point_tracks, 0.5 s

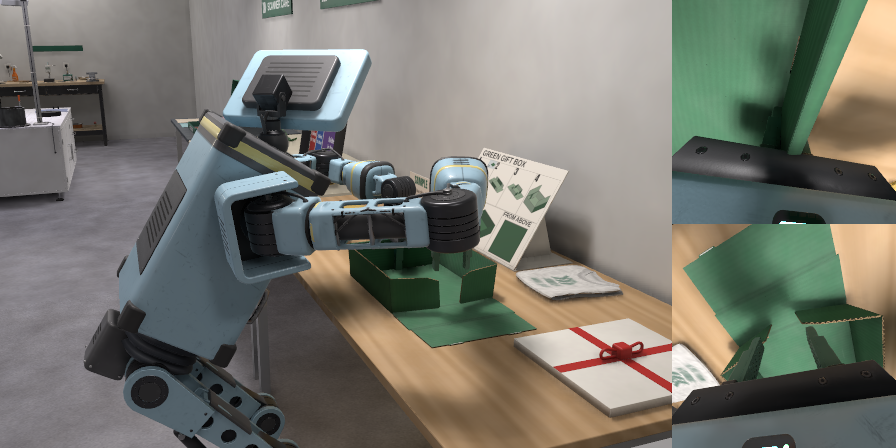R 260 90 1459, 0 96 28, -99 5 -14, 60. L 165 110 1764, 1 96 29, -33 -27 90, 9. Base. Camera 1404, -1 -96 -27
0: (452.6, 211.8, 1.425)
1: (467.1, 262.1, 1.465)
2: (432.9, 264.0, 1.454)
10: (396.6, 221.2, 1.729)
11: (393.4, 261.7, 1.777)
12: (397.9, 265.2, 1.750)
base: (0.000, 0.000, 0.000)

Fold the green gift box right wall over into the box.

0: (461.6, 217.4, 1.393)
1: (476.9, 270.6, 1.422)
2: (440.2, 268.4, 1.435)
10: (396.7, 225.3, 1.728)
11: (393.4, 265.5, 1.776)
12: (396.5, 268.2, 1.757)
